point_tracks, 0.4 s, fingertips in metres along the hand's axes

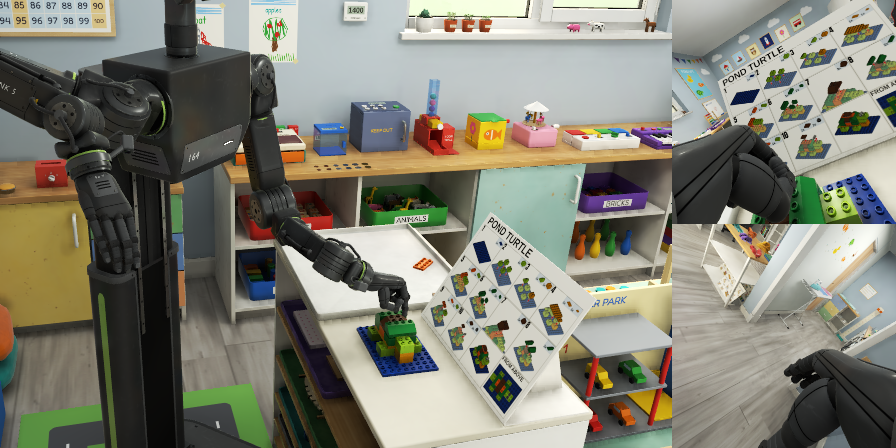R -325 39 1098, -6 91 40, 63 34 -70, 81, tips 13 -10 103, 18 89 104, 3 90 105, -11 90 102, -24 88 86. L 142 193 1599, 35 89 30, -84 44 -33, 0, tips 23 -42 70, 14 -46 106, 5 -37 65, -8 -34 59, -20 -33 57. Base. Camera 910, 5 -92 -40
0: (111.6, 173.3, 1.050)
1: (103.1, 237.0, 1.133)
2: (131.7, 261.8, 1.063)
3 thumb: (0.013, -0.010, 0.103)
4 index: (0.018, 0.089, 0.104)
5 middle: (0.003, 0.090, 0.105)
6 ring: (-0.011, 0.090, 0.102)
7 little: (-0.024, 0.088, 0.086)
10: (382.1, 263.6, 1.563)
11: (396.5, 314.1, 1.595)
12: (403.9, 309.7, 1.602)
13 thumb: (0.023, -0.042, 0.070)
14 index: (0.014, -0.046, 0.106)
15 middle: (0.005, -0.037, 0.065)
16 ring: (-0.008, -0.034, 0.059)
17 little: (-0.020, -0.033, 0.057)
base: (0.000, 0.000, 0.000)

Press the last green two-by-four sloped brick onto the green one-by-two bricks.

0: (111.6, 173.3, 1.050)
1: (103.0, 237.0, 1.133)
2: (131.7, 261.9, 1.063)
10: (381.7, 265.9, 1.565)
11: (396.1, 316.3, 1.598)
12: (403.6, 311.9, 1.604)
13 thumb: (0.017, -0.038, 0.067)
14 index: (0.014, -0.041, 0.105)
15 middle: (0.005, -0.037, 0.063)
16 ring: (-0.008, -0.034, 0.056)
17 little: (-0.019, -0.033, 0.050)
